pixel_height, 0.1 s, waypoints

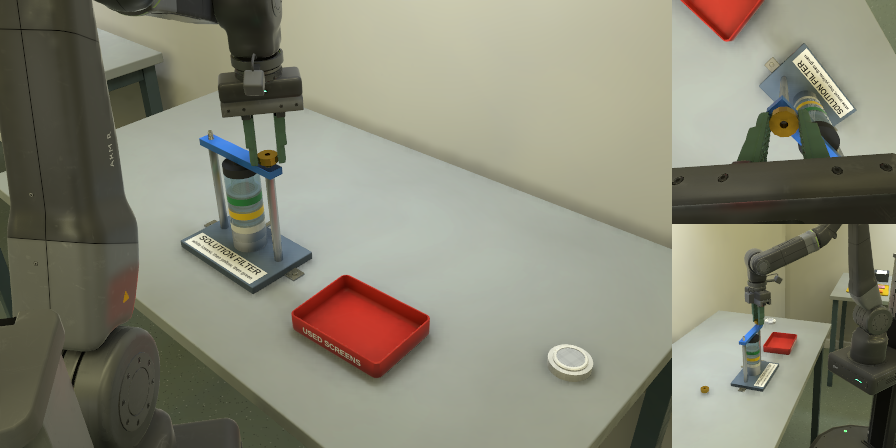R -119 467 902, 0 100 0, -99 0 -14, 28. Camera 668, -2 55 84, 100 4 0

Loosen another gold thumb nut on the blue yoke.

R266154200500440500472
